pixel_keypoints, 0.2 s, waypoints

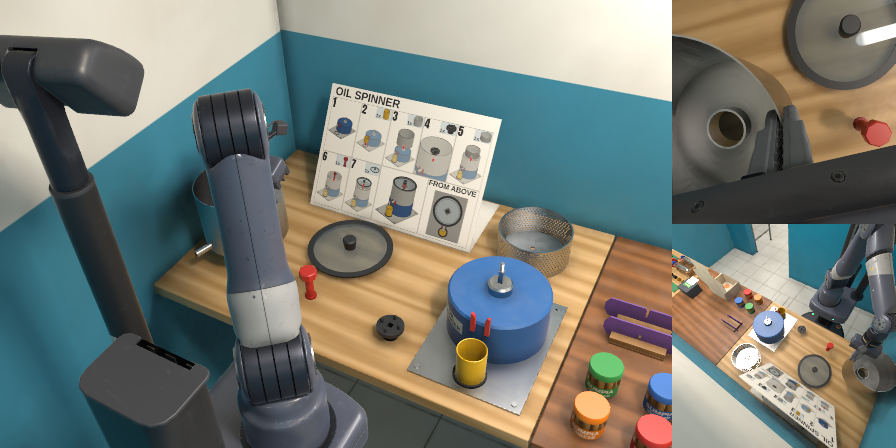R -131 -60 1470, 25 53 81, 87 24 -43, 3. Base. Camera 1065, -7 -77 -63

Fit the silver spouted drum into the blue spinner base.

R434388471449440473456442475 B500500500
